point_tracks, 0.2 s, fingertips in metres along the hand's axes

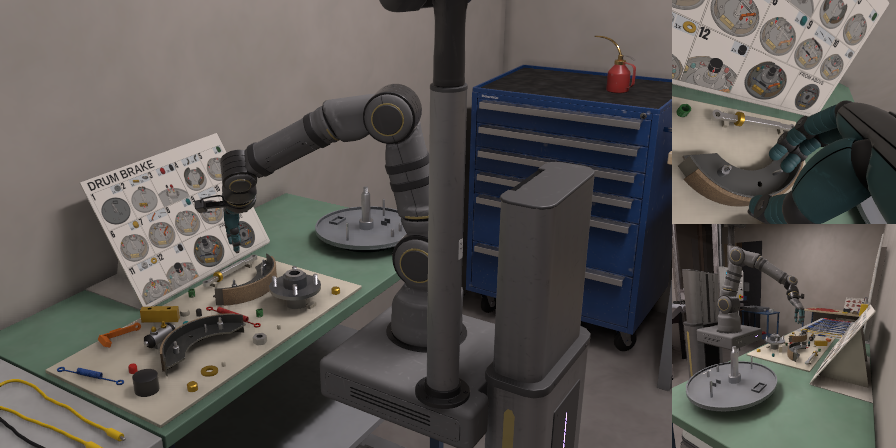R -206 39 1676, 4 92 38, -21 -37 91, 31, tips 13 18 105, 20 61 106, 5 61 105. Base. Camera 1689, -3 -92 -38
0: (229.0, 186.7, 1.630)
1: (235.6, 246.8, 1.653)
2: (233.2, 237.2, 1.699)
3 thumb: (0.013, 0.018, 0.105)
4 index: (0.020, 0.061, 0.106)
5 middle: (0.005, 0.061, 0.105)
base: (0.000, 0.000, 0.000)

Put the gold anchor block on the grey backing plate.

0: (193.8, 207.2, 1.623)
1: (199.0, 267.4, 1.646)
2: (200.4, 256.8, 1.692)
4 index: (0.020, 0.061, 0.105)
